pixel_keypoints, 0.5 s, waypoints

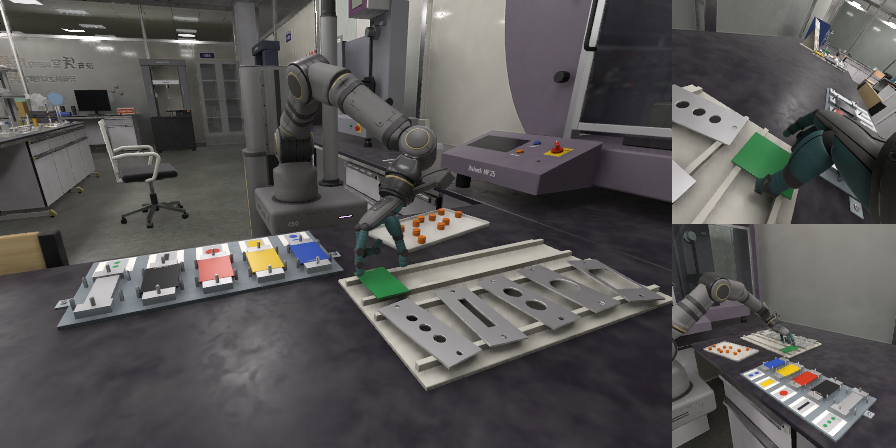R 75 67 572, 13 99 3, -93 13 -34, 46, tips 13 -1 104, 13 79 105, 6 37 62. Base. Camera 1112, -1 -94 -35

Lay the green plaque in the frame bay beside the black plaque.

R533474515559574512527585515t500500500i500500500m500500500 B500500500
